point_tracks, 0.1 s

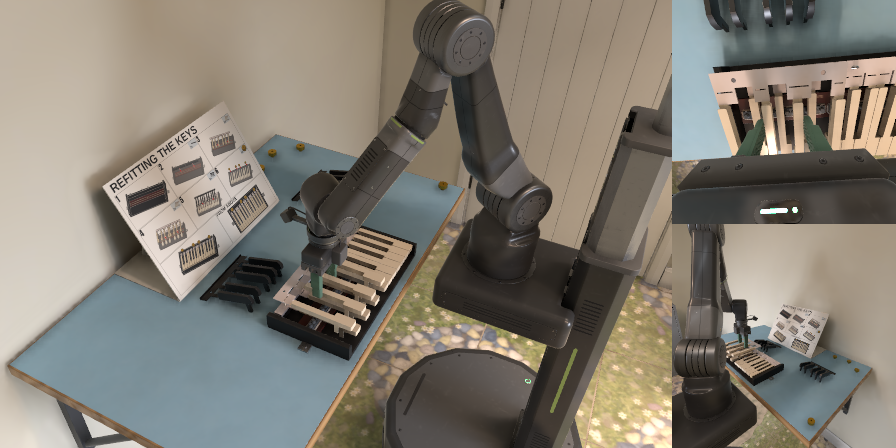R -24 123 1305, -1 77 63, 46 -56 69, 53. Base. Camera 1004, 1 -78 -63
0: (323.4, 238.2, 1.230)
1: (315.4, 292.3, 1.280)
2: (331.5, 270.8, 1.331)
base: (0.000, 0.000, 0.000)

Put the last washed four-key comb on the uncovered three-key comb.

0: (323.1, 240.5, 1.234)
1: (316.2, 292.8, 1.288)
2: (330.2, 274.2, 1.332)
